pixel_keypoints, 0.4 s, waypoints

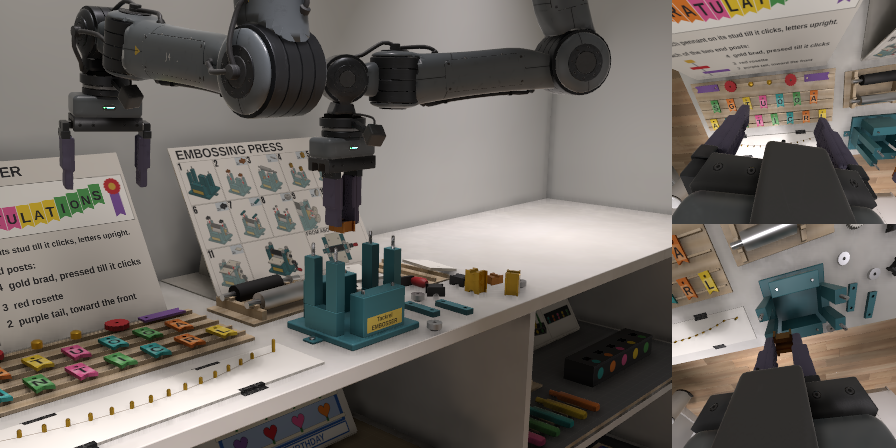R 9 -11 1181, 0 98 20, 75 -13 65, 25. L -338 -67 1128, -8 96 27, 88 -6 46, 94. Base. Camera 413, 1 -98 -20

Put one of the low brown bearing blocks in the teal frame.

R487404492482522499492519486 L270309500309429500230433500 B500500500
